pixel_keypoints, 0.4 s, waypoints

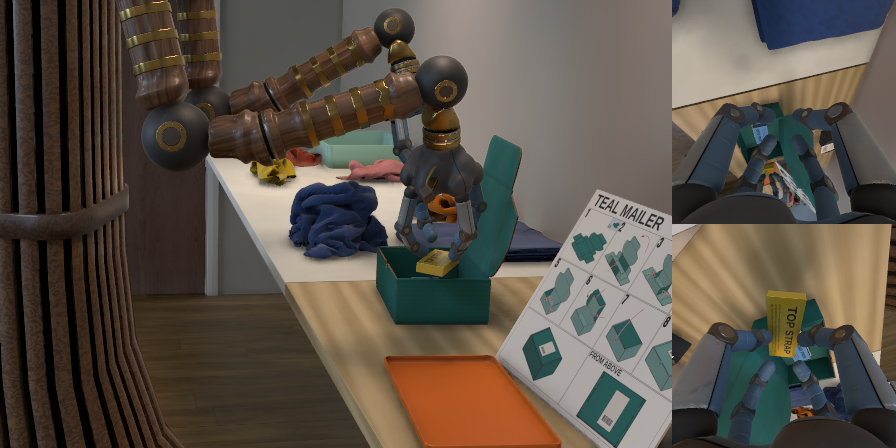R 176 31 1732, 5 88 48, -47 -40 79, 50, tips 0 -37 178, 36 3 177, 0 33 176, -33 0 177. L 191 -118 2075, 26 96 -3, 66 -15 73, 40, tips 0 30 179, 30 0 178, 0 -30 178, -29 0 179. Base. Camera 1323, 3 -98 -20

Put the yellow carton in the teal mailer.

R595425589602523594573503581t500502499i497498499m500500500r500500500 L578324500602408499586413501t500500500i500500500m500500500r499500499 B500500500
